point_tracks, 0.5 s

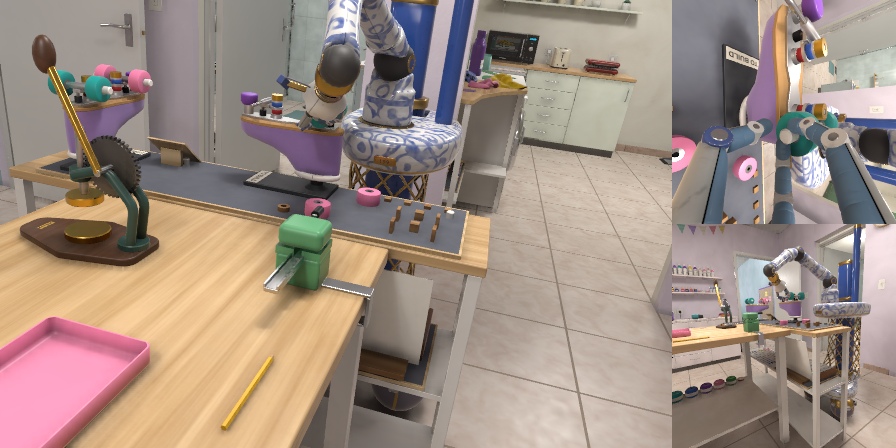R -43 -238 1194, -20 17 97, 70 -67 26, 20, tips 0 -23 146, 16 4 148, -13 6 148. Base. Camera 1246, 10 -92 -39
0: (325.5, 94.6, 1.078)
1: (309.4, 121.6, 1.189)
2: (322.1, 110.5, 1.199)
3: (0.000, -0.023, 0.146)
4: (0.016, 0.004, 0.148)
5: (-0.013, 0.006, 0.148)
base: (0.000, 0.000, 0.000)

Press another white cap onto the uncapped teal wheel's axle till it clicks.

0: (325.6, 94.2, 1.079)
1: (312.0, 119.1, 1.192)
2: (320.0, 112.2, 1.199)
3: (0.000, -0.024, 0.146)
4: (0.009, 0.005, 0.146)
5: (-0.006, 0.006, 0.146)
